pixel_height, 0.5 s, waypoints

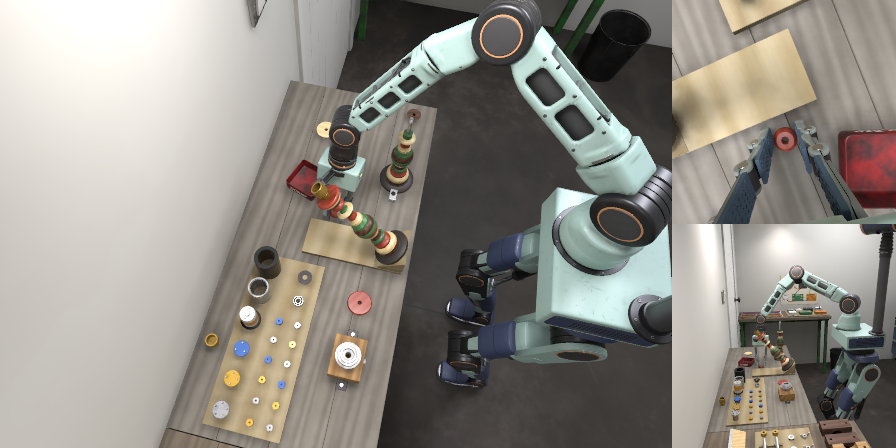R 13 1053 531, -7 98 -20, -93 0 36, 31. Base. Camera 1077, 1 91 42, 100 -1 0

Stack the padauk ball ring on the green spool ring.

R335207036500500500488 B500500500
